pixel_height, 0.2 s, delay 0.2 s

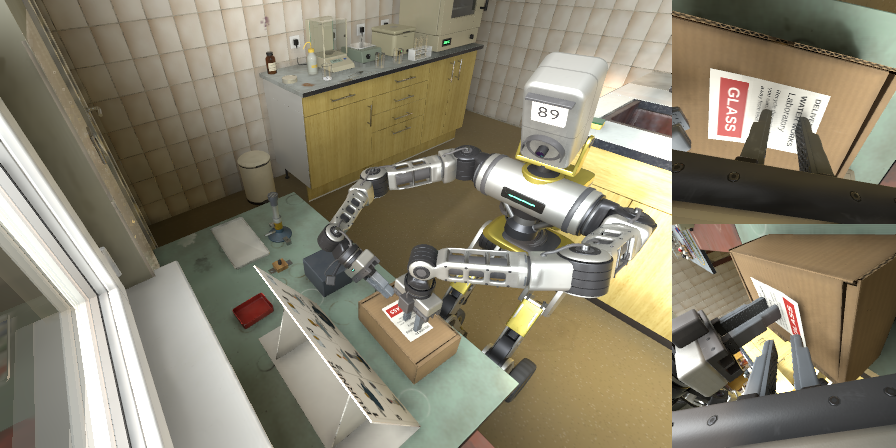R 109 711 586, 71 50 -50, -29 85 45, 16. L 163 740 514, -2 100 -1, 54 0 -84, 27. Base. Camera 831, -3 63 78, 100 4 0

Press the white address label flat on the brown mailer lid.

R376264164500500499543 L411314108501500498501 B500500500
